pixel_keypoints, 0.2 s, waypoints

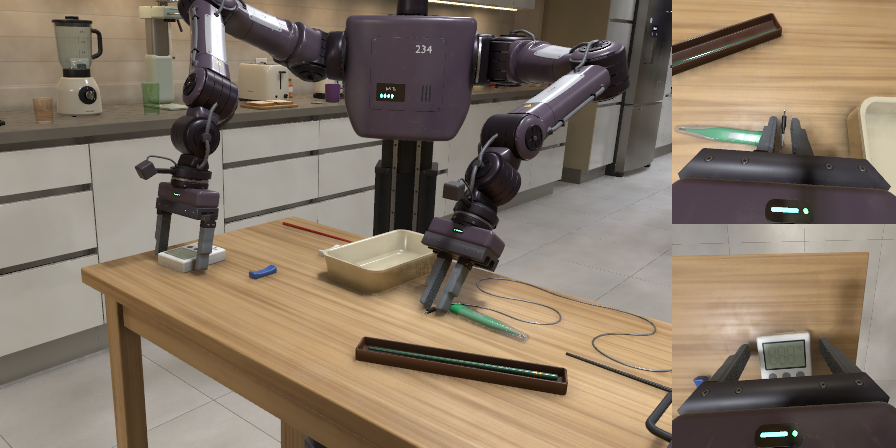R -268 55 1100, -14 98 12, -78 -19 60, 100. L 148 114 941, -45 88 -16, -67 -21 71, 19. Base. Camera 381, 2 -96 -27

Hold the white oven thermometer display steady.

R353444500360553511331538490 L631509501593611494604618508 B500500500
